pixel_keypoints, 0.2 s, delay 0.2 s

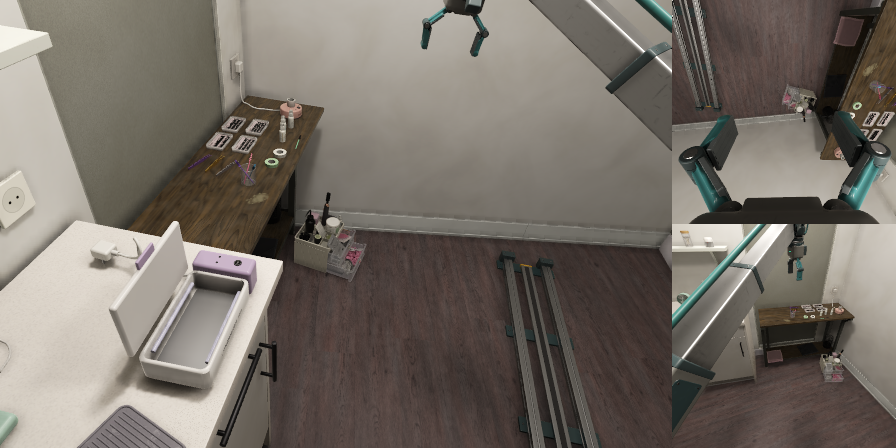R 240 -370 929, -13 73 67, -99 -13 -5, 96. Base. Camera 1598, 8 -77 -64

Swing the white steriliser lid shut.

R616167473621267468572250479
